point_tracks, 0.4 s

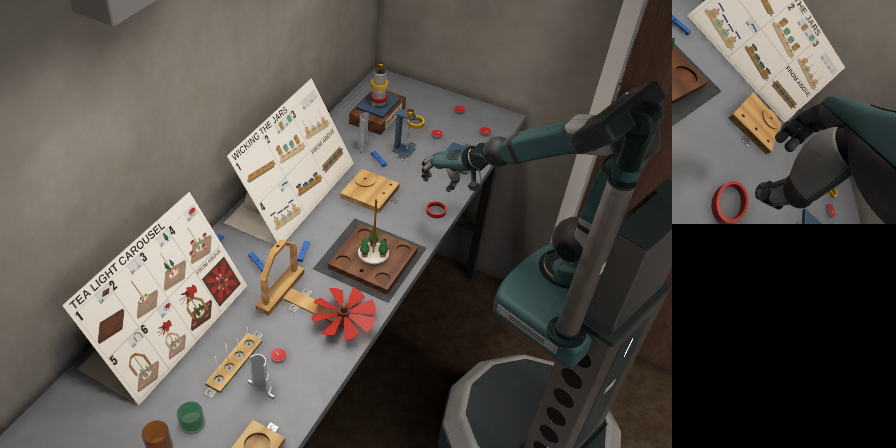R 281 -116 2030, -10 54 84, -83 -51 23, 51, tips 15 14 124, 24 80 125, 6 80 126. Base. Camera 1477, 1 -72 -70
0: (447.4, 153.8, 1.929)
1: (448.6, 187.1, 2.022)
2: (426.2, 174.3, 2.038)
3: (0.015, 0.014, 0.124)
4: (0.024, 0.080, 0.125)
5: (0.006, 0.080, 0.126)
base: (0.000, 0.000, 0.000)

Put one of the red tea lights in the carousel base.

0: (460.6, 132.7, 2.001)
1: (460.2, 166.8, 2.091)
2: (442.6, 150.7, 2.116)
5: (0.006, 0.080, 0.125)
